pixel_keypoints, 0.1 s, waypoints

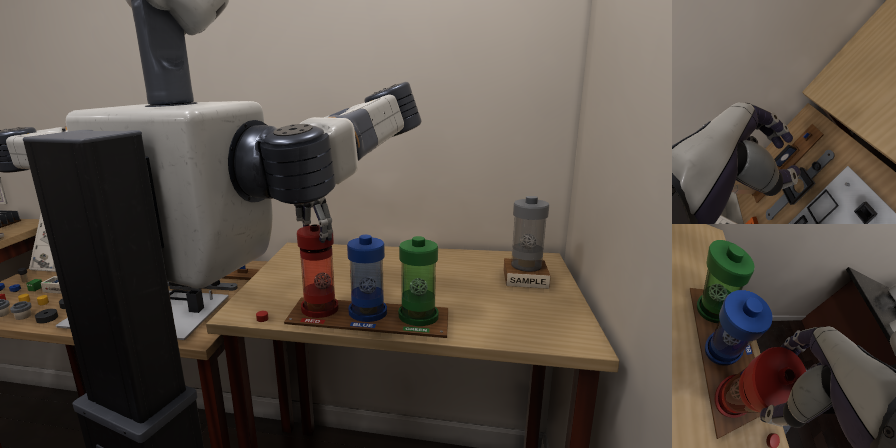R -51 17 1127, 5 95 30, 52 23 -82, 80, tips 15 2 124, 24 96 125, 6 97 125, -10 42 56, -22 42 51. L -391 -96 1359, 5 95 31, -49 30 -82, 32, tips 15 -24 124, 24 -70 125, 6 -70 125, -10 -40 66, -22 -39 60. Base. Camera 1391, -5 -95 -30

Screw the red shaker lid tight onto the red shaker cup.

R475451508471515502487529513t502536496i499480501m500482499r500500500l501499501 L361389500362452503372447498t500500500i500500500m500499500r500500500l500500500 B500500500
